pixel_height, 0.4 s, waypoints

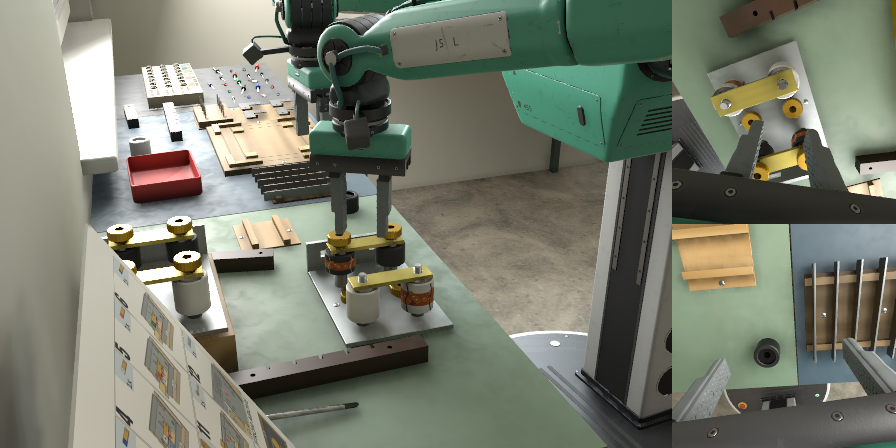R -46 383 1163, 0 100 -1, -37 0 93, 110. L 19 382 825, 0 100 0, -97 0 24, 40. Base. Camera 504, -1 42 91, 100 3 0

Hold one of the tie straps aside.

R314137121 L386239112500597500500 B500500500
